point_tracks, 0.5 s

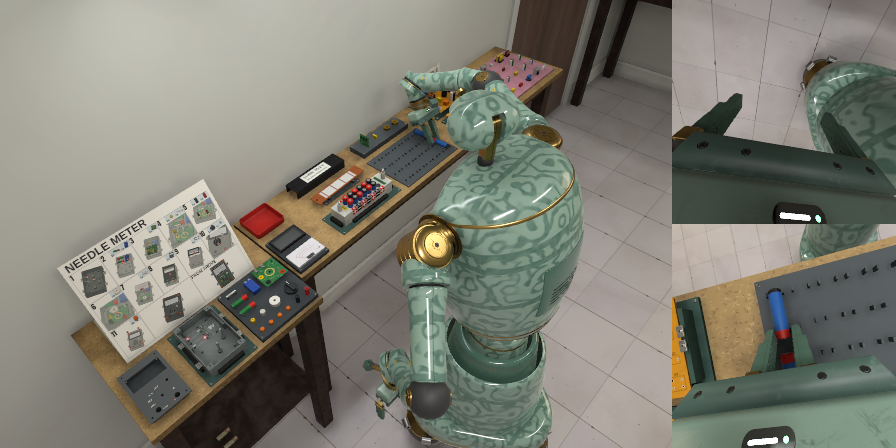R 348 -306 1891, 41 85 34, -71 52 -46, 22. L 172 519 1557, 7 70 71, 70 -54 46, 110. Base. Camera 1983, -7 -70 -71
0: (420.6, 106.3, 1.850)
1: (436.1, 134.7, 1.900)
2: (428.7, 140.0, 1.881)
10: (393.9, 379.5, 1.471)
11: (407.6, 384.2, 1.587)
12: (379.0, 415.1, 1.527)
base: (0.000, 0.000, 0.000)

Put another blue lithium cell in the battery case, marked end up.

0: (420.6, 102.6, 1.840)
1: (435.3, 131.9, 1.887)
2: (429.7, 135.9, 1.873)
10: (393.8, 379.4, 1.471)
11: (407.6, 384.2, 1.587)
12: (379.0, 415.0, 1.527)
